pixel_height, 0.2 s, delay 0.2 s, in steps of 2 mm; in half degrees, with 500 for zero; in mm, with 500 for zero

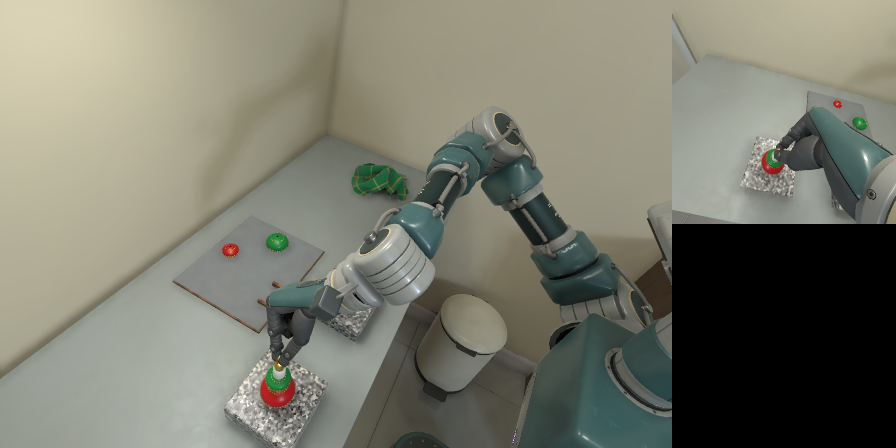R -13 476 245, -15 91 -38, -80 12 59, 0, tips 15 39 125, 17 51 125, 7 43 68, -10 41 60, -22 40 55. Camera 1429, 9 67 74, 99 -14 0

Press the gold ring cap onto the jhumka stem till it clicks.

R279354475500500500500t503509498i500498499m500500500r500500500l500500500
